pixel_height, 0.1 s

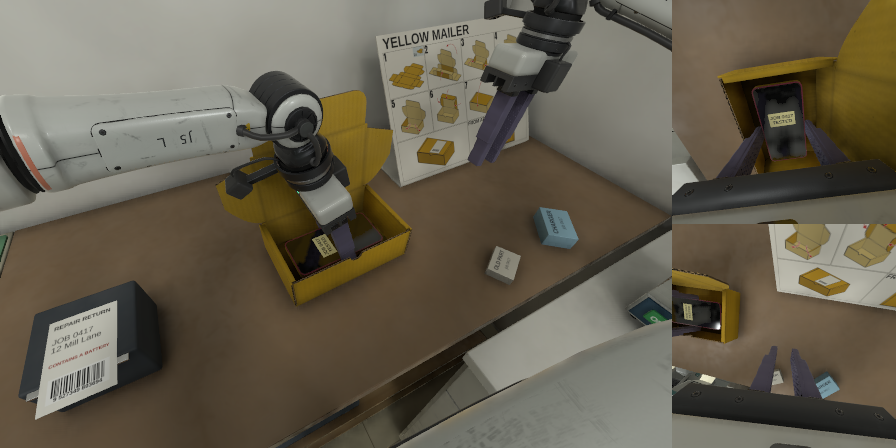R 255 297 441, -12 99 -7, 87 14 48, 25. L -1 394 335, 20 97 16, -49 -5 87, 75. Base. Camera 439, 0 73 68, 100 0 0

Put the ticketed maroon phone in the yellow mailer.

R483154142 L334245024501500500490 B500500500
